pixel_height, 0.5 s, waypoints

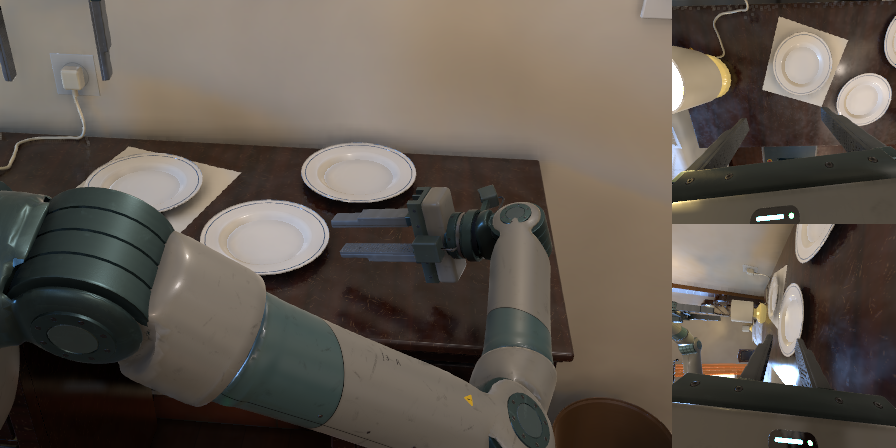R 15 712 997, -88 28 39, 25 96 -11, 40. L -402 512 1128, 0 100 0, 100 0 2, 128. Camera 778, 0 57 82, 100 0 0

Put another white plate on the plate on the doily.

R347236059500503500499 L057069266500501500500
